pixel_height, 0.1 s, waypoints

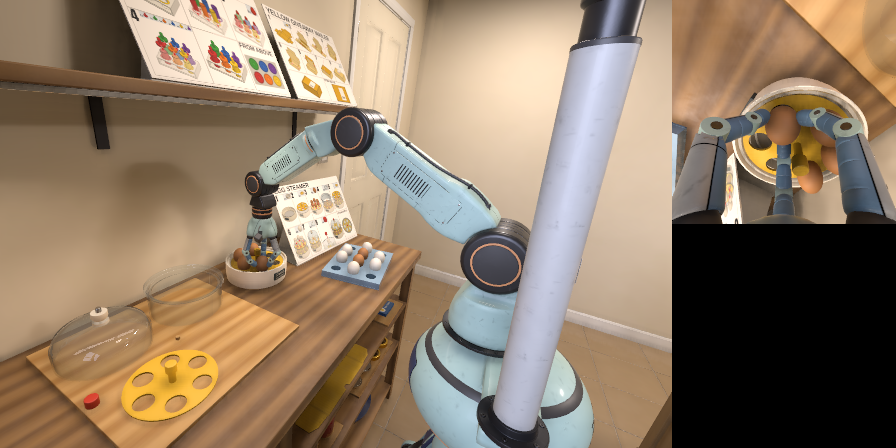R -198 455 873, 0 100 0, -92 0 40, 35, tips 0 -26 146, 21 12 146, -23 13 146. Base. Camera 540, 3 34 94, 100 -8 0

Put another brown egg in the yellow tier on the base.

R261261081500500500486t500510496i487492494m513492494 B500501500
